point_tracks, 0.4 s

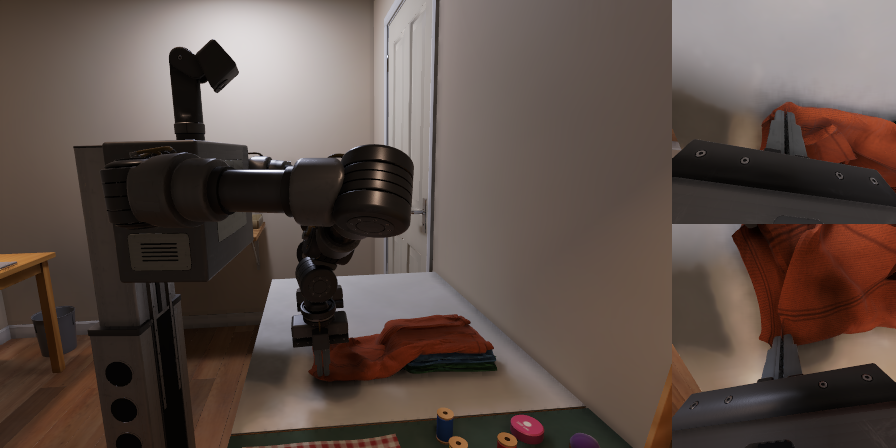R -27 303 780, 6 95 30, 100 -8 6, 2. L -33 277 915, 7 100 7, 100 -8 6, 2. Base. Camera 468, -2 -98 -18
0: (318.2, 317.4, 0.743)
1: (316.9, 367.9, 0.779)
2: (327.5, 366.9, 0.780)
10: (318.1, 287.5, 0.907)
11: (326.3, 334.9, 0.916)
12: (317.2, 335.8, 0.914)
base: (0.000, 0.000, 0.000)

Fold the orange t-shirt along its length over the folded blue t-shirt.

0: (327.1, 309.7, 0.743)
1: (322.2, 360.8, 0.777)
2: (333.0, 360.3, 0.779)
10: (325.2, 281.8, 0.906)
11: (330.6, 329.8, 0.914)
12: (321.7, 330.2, 0.913)
